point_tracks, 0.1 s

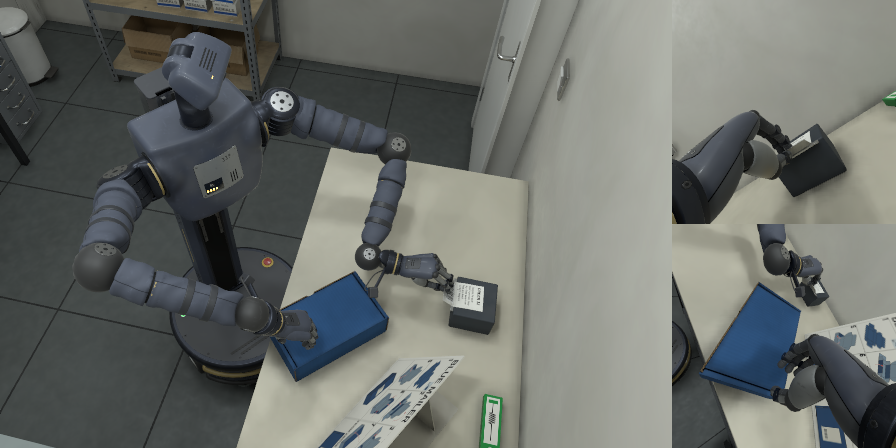R -105 271 1392, -11 61 78, 92 -23 31, 29, tips 15 25 124, 21 69 126, 4 69 126, -12 70 122, -27 71 109. L 290 172 1537, 71 54 46, -67 30 68, 0, tips 15 -43 121, 22 -53 125, 6 -53 125, -10 -41 57, -22 -41 52. Base. Camera 1437, 1 -59 -81
0: (294.0, 311.1, 1.298)
1: (281.4, 338.7, 1.384)
2: (300.8, 332.7, 1.400)
3: (0.015, 0.025, 0.124)
4: (0.021, 0.069, 0.126)
5: (0.004, 0.069, 0.126)
6: (-0.012, 0.070, 0.122)
7: (-0.027, 0.071, 0.109)
10: (415.2, 264.8, 1.482)
11: (441.4, 288.5, 1.544)
12: (447.4, 286.9, 1.530)
13: (0.015, -0.043, 0.121)
14: (0.022, -0.053, 0.125)
15: (0.006, -0.053, 0.125)
16: (-0.010, -0.041, 0.057)
17: (-0.022, -0.041, 0.052)
base: (0.000, 0.000, 0.000)

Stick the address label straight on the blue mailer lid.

0: (293.2, 310.5, 1.298)
1: (280.8, 338.2, 1.384)
2: (300.2, 332.3, 1.399)
3: (0.015, 0.024, 0.124)
7: (-0.027, 0.072, 0.109)
10: (409.9, 260.2, 1.471)
11: (436.3, 284.2, 1.533)
12: (442.3, 282.5, 1.520)
13: (0.020, -0.071, 0.107)
14: (0.019, -0.034, 0.115)
15: (0.004, -0.034, 0.113)
16: (-0.011, -0.042, 0.056)
17: (-0.021, -0.041, 0.052)
